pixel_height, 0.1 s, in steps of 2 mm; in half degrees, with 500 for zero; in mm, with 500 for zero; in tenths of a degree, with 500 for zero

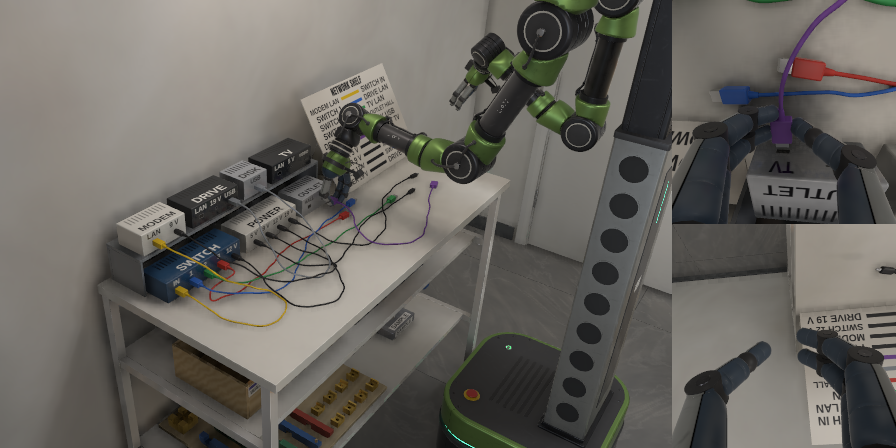R 408 794 2080, -36 90 26, -58 0 -82, 25, tips 0 -21 146, 12 20 146, -12 21 147. L 24 952 1719, -2 99 10, -65 6 -76, 12, tips 0 14 144, 12 -13 145, -12 -17 147. Base. Camera 1764, 2 51 86, 100 -3 0

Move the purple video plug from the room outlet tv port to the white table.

R459101485500500500501t500500500i500500500m500500500 L336197410500503500488t500485493i500511496m500516494 B500500500
